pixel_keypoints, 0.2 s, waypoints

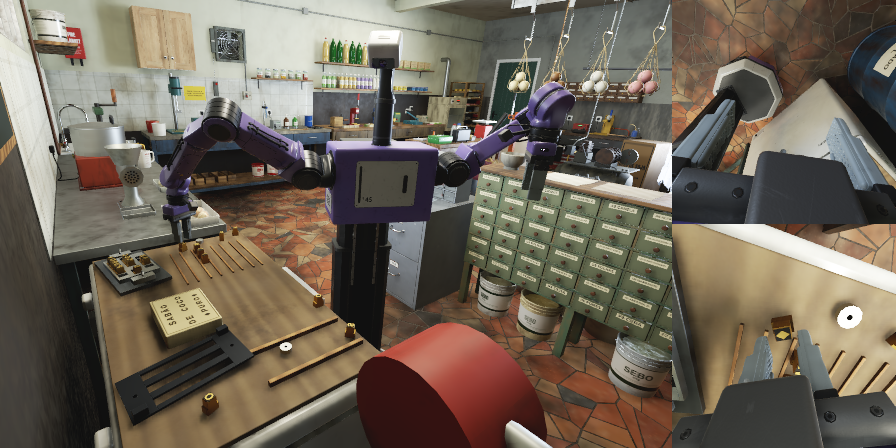R -530 44 1228, -4 93 35, 45 -30 84, 28. L 494 -86 901, -3 94 35, -33 32 -89, 94. Base. Camera 562, 3 -93 -36

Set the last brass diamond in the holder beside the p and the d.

R343475504342528505354520504 L703376500696456500689441500 B500500500
